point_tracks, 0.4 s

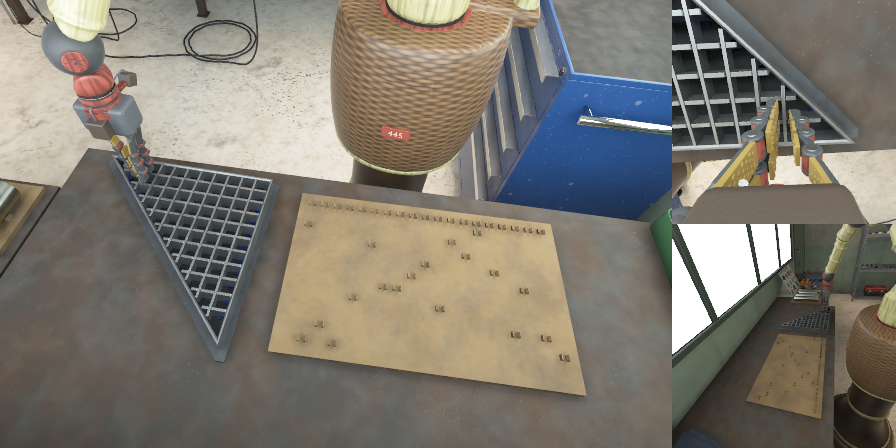R -413 -116 851, -4 56 83, -98 -16 6, 12. Camera 714, 4 -56 -83
0: (114.9, 124.3, 0.752)
1: (145.5, 169.0, 0.850)
2: (130.9, 166.6, 0.852)

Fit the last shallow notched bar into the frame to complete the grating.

0: (111.1, 117.9, 0.738)
1: (151.9, 165.5, 0.835)
2: (118.6, 160.2, 0.840)
